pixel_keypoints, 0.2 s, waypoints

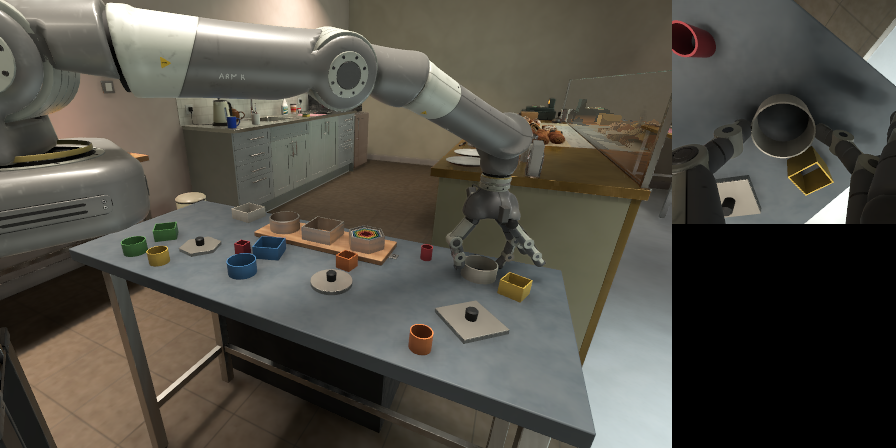R 338 84 804, 0 93 38, 100 -2 6, 74, tips 0 -51 176, 30 121 160, 0 46 178, -30 121 160. Base. Camera 1271, 0 -93 -38

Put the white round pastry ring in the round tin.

R652473495627546496660545495t500504500i500495504m500495499r500494504 B500500500
